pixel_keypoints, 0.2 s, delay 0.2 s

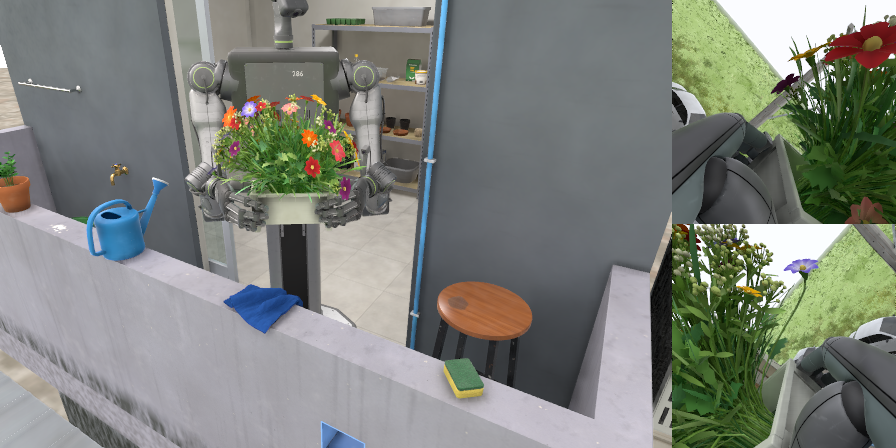R -167 -60 1136, 99 14 -7, -13 43 -90, 114, tips 18 -18 145, 25 122 149, 5 123 149, -15 125 144, -34 122 123. L -48 -60 1147, -95 20 -24, -30 -40 87, 91, tips 18 6 148, 24 -109 152, 5 -96 150, -15 -103 145, -33 -105 130. Camera 1665, 0 -90 -44

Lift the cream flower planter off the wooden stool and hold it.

R387453500439450497426478503t500500499i501500500m500494500r500492500l500497502 L524451500476453495485473506t496459500i501509501m500515497r500499500l500508502
